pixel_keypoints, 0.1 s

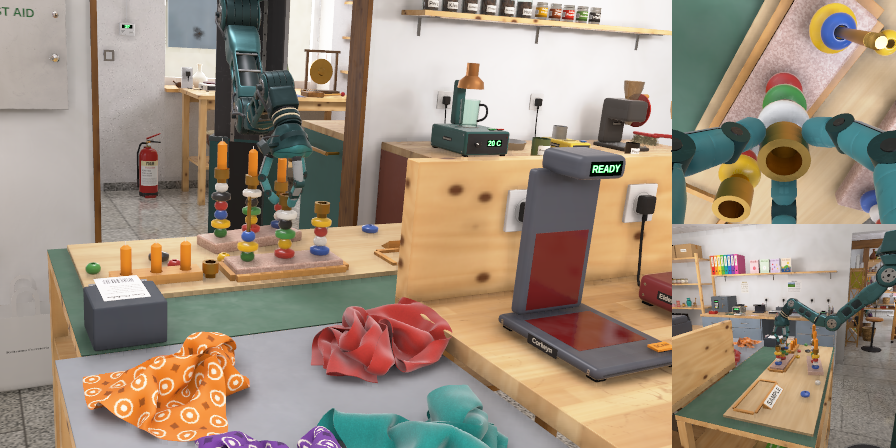R -106 -56 1559, -6 96 26, -49 -25 84, 32, tips 0 -23 152, 20 11 152, -23 13 152. Base. Camera 525, 6 -96 -26

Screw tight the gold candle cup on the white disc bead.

R452377501456464499445455502t500498500i501501499m499500500 B500500500
